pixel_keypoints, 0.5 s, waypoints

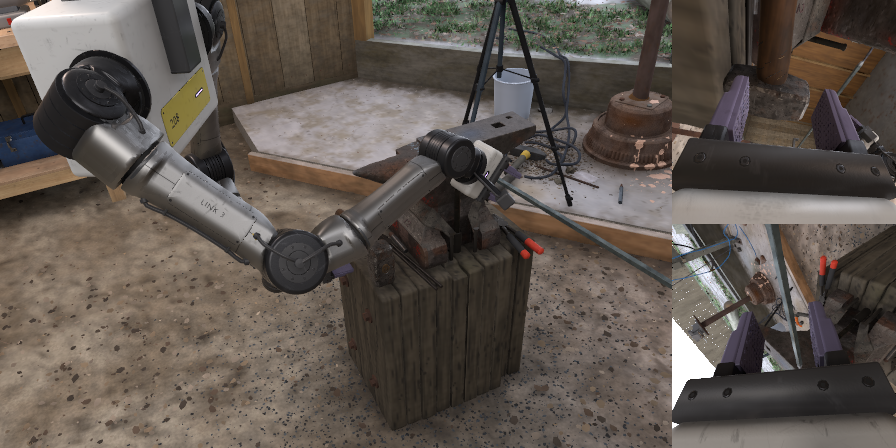R 320 -77 1096, 74 26 62, -49 84 22, 45. L 24 76 1385, 93 -23 28, -5 -85 -53, 62. Base. Camera 1433, -10 -82 -57

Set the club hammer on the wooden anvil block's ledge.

done
